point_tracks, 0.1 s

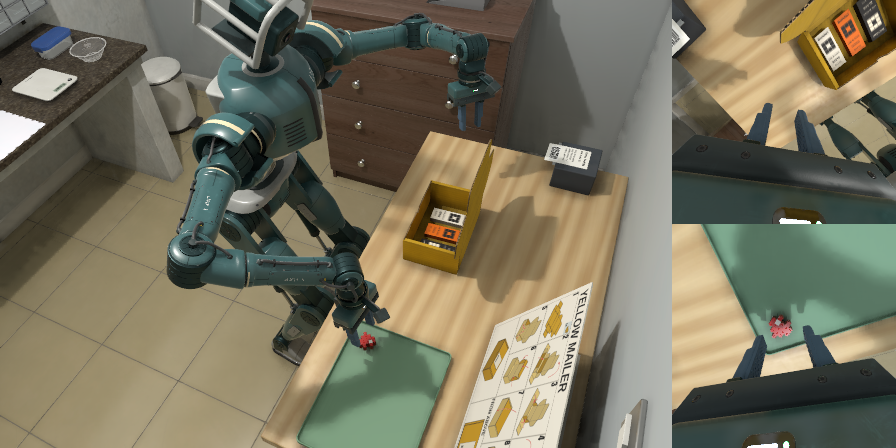R 60 242 1225, 19 70 69, -54 66 -52, 52. L 360 -269 1451, 13 77 63, -96 26 -12, 33. Base. Camera 1153, -8 -66 -75
0: (352.8, 297.6, 1.143)
1: (369.9, 317.8, 1.244)
2: (353.3, 342.1, 1.206)
10: (470.3, 80.7, 1.376)
11: (460.0, 124.8, 1.448)
12: (478.2, 120.2, 1.454)
base: (0.000, 0.000, 0.000)

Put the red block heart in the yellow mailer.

0: (354.5, 300.3, 1.153)
1: (371.8, 319.9, 1.255)
2: (354.3, 344.8, 1.216)
10: (470.3, 80.7, 1.376)
11: (460.0, 124.9, 1.448)
12: (478.2, 120.2, 1.454)
